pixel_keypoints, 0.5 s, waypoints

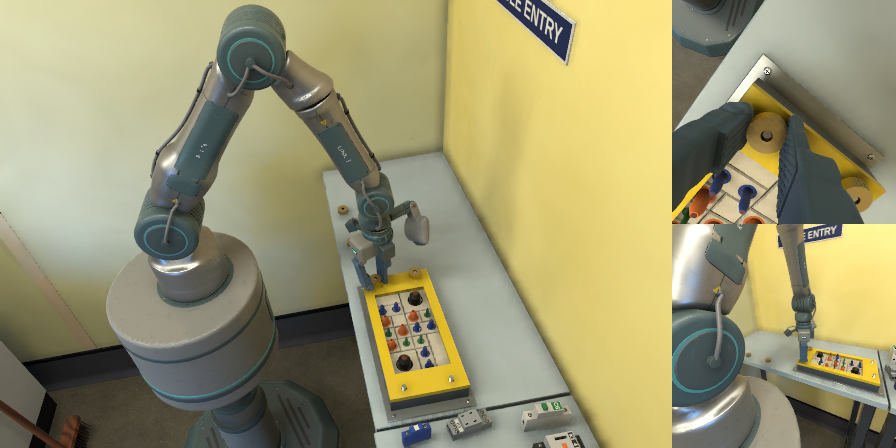R 103 125 1214, 11 74 67, 85 -42 32, 26. Base. Camera 973, -11 -74 -67

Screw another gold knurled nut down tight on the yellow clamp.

R540531490539582501546588480 B500500500
